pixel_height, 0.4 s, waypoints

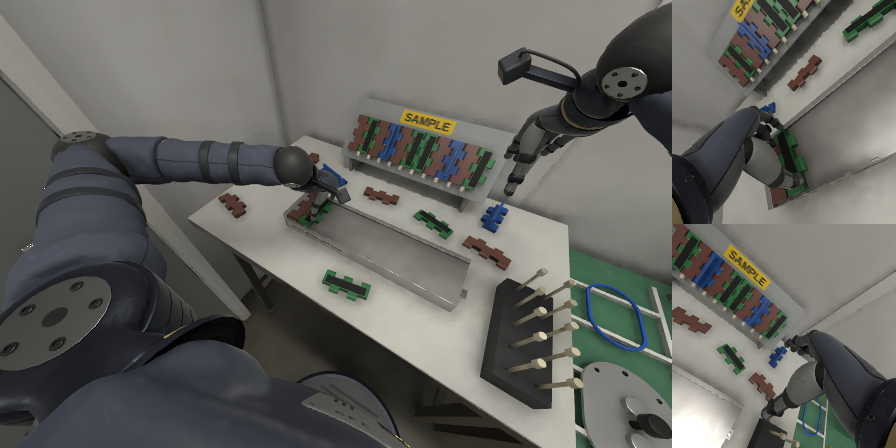R 319 250 340, 0 100 0, 48 0 88, 96, tips 15 -12 123, 21 106 124, 4 106 125, -13 107 122, -28 104 102. L -34 441 439, -12 99 8, -53 0 -85, 53, tips 15 0 124, 15 -93 125, 6 -44 74, -10 -40 66, -22 -39 59. Base. Head 29 50. Camera 523, 0 76 65, 100 0 0

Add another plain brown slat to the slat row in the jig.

R511169273 L288192097501447503499t500501500i500500500m500500500r500500500l500500500 B500500500
